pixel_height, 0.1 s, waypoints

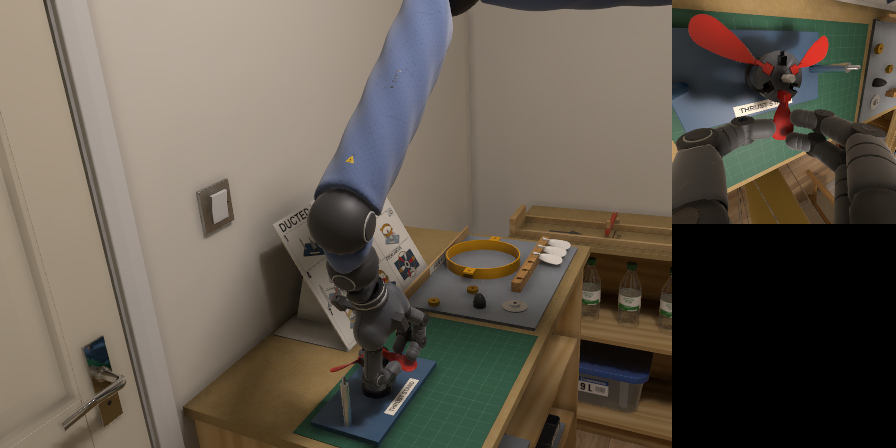R 56 615 946, 26 89 38, 58 -46 67, 13, tips 0 -21 158, 15 16 160, -15 13 159. Base. Camera 705, -3 35 94, 100 10 0

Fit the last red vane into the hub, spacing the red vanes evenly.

R401362086500500500487t500502499i500496499m500501500 B500500500
